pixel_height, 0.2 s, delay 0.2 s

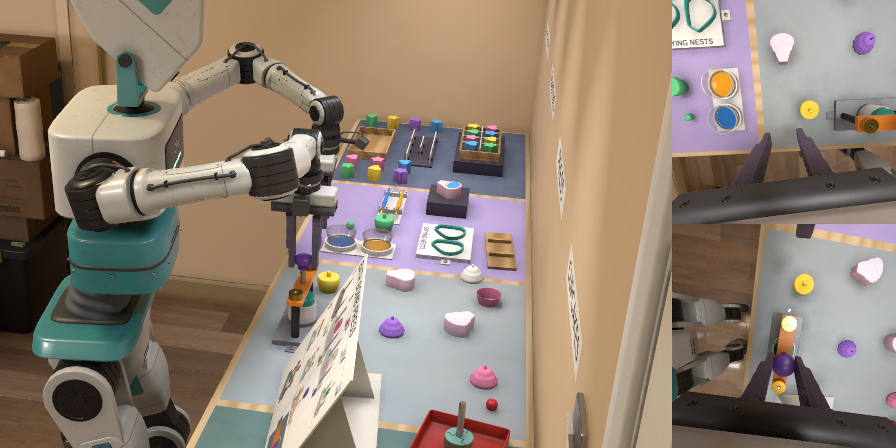R -36 895 1769, 1 100 0, 99 -1 -17, 36. L 2 901 2003, 0 100 0, -9 0 -100, 46. Base. Camera 1049, 1 42 91, 100 -4 0

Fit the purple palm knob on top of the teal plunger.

R302268137500500500490 L322217147 B500500500
